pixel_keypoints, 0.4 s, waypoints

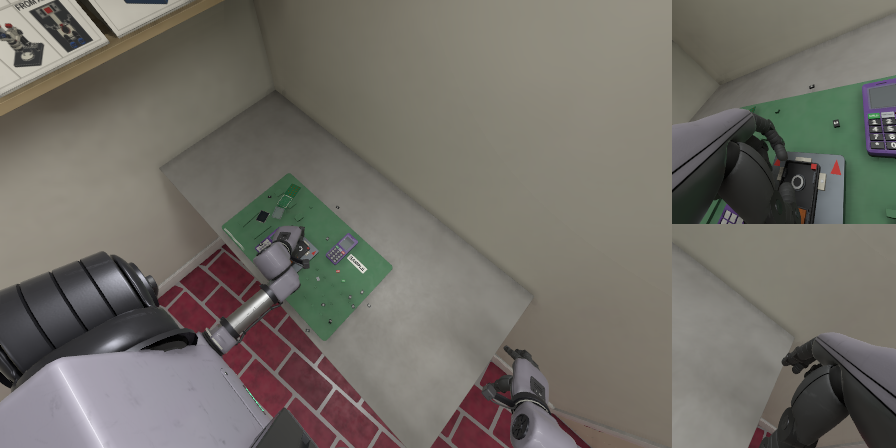R 416 371 667, 0 38 92, 70 -66 27, 96, tips 15 -12 123, 26 105 124, 5 106 125, -16 106 122, -40 102 103. L -126 73 883, 6 39 92, -11 92 -38, 14, tips 15 -26 108, 23 -66 109, 5 -44 74, -11 -40 66, -27 -37 59. Base. Head 45 68. Camera 889, 0 -38 -92

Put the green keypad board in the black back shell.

R694727500t500500500i500500500m500500500r500500500 L451491494460523491459502498t500511500i501490500m500500500r500500500l500500500 B500500500
